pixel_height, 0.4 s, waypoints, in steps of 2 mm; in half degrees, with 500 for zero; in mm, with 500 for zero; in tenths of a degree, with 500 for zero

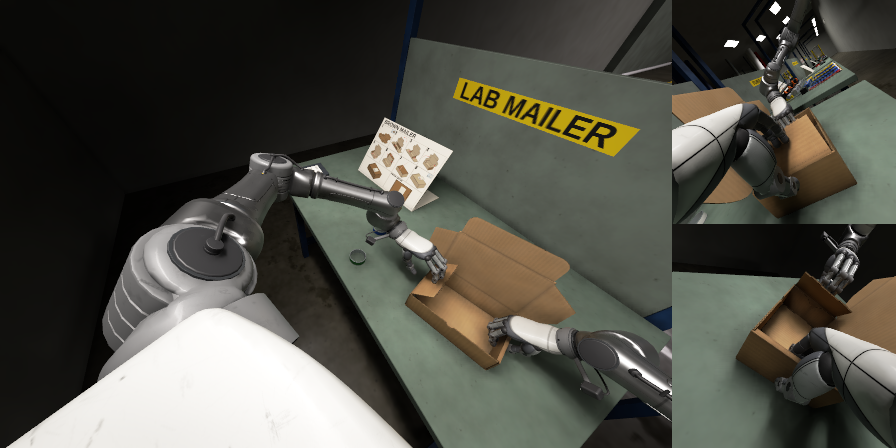R 464 688 191, 0 100 0, -69 0 72, 4, tips 18 49 131, 24 68 134, 6 69 134, -11 69 131. L 270 606 370, 35 89 -30, -67 46 58, 55, tips 13 -15 134, 24 -85 135, 6 -87 135, -11 -87 131. Base. Camera 1565, 0 72 70, 100 0 0

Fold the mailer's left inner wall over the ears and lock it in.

R501345438500500500496t502526486i499483494m501493497r500495499 L427282466511500513501t500500500i500497500m500501500r500500500 B500500500
